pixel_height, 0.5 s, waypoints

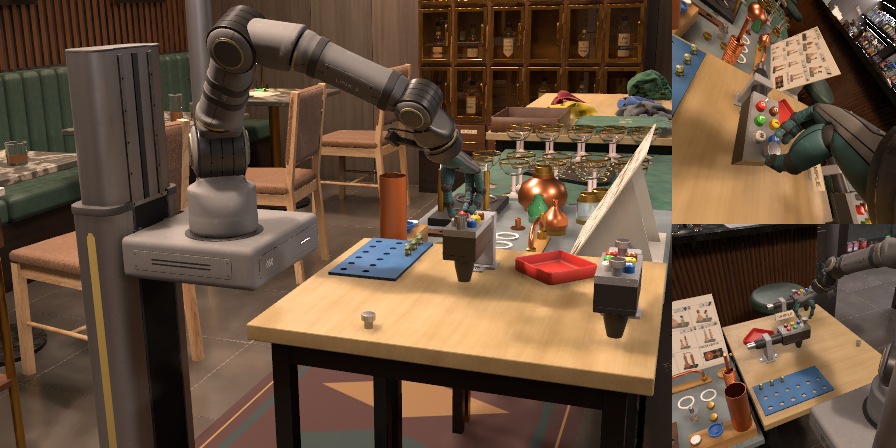R 203 342 1386, -1 100 0, 82 1 58, 26, tips 13 20 105, 20 58 105, 5 58 105. Base. Camera 488, -1 25 97, 100 3 0

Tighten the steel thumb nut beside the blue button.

R460212140501409499474t500507500i500491501m500492500
